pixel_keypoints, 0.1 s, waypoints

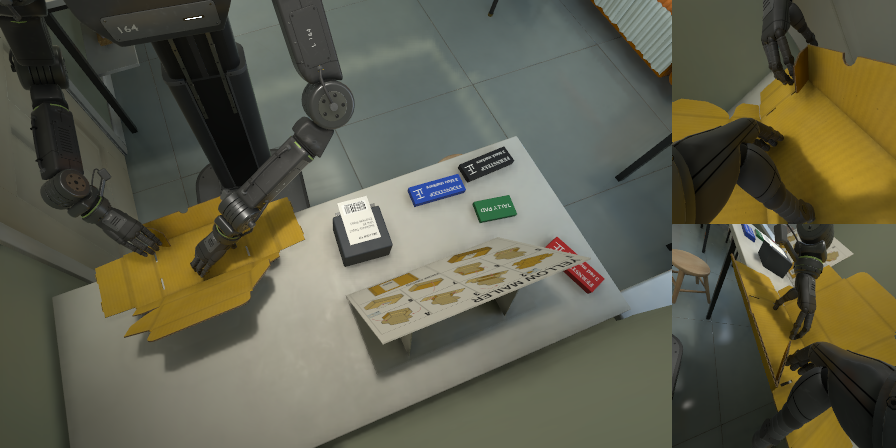R -480 29 1004, -1 39 92, 88 45 -18, 81, tips 13 -10 103, 18 87 105, 3 90 106, -10 90 102, -23 87 86. L -299 79 1014, -2 40 92, 85 -47 22, 81, tips 13 8 102, 18 -89 104, 3 -91 105, -11 -91 102, -24 -88 86. Base. Camera 1740, 0 -39 -92

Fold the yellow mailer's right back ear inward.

R252520447264537451298559456t500500500i500502500m500499500r500500500l500501500 L368521511399532508366558513t504500500i500500499m502509502r500500500l500500500 B500500500
